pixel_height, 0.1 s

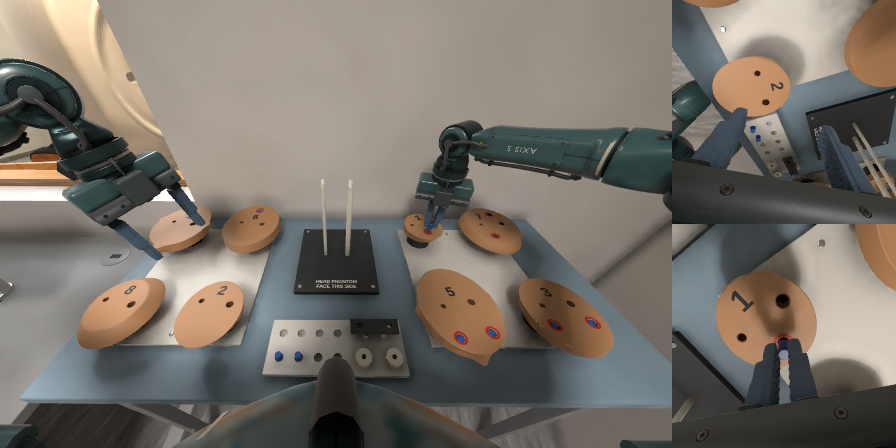R 243 364 440, 0 100 0, 94 0 -34, 10. L -263 252 272, 26 97 0, 49 -13 86, 70. Base. Head 0 40. Camera 459, 0 64 76, 100 0 0

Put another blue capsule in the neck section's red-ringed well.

R430221095500500500490 L175234207500500500500 B500500500
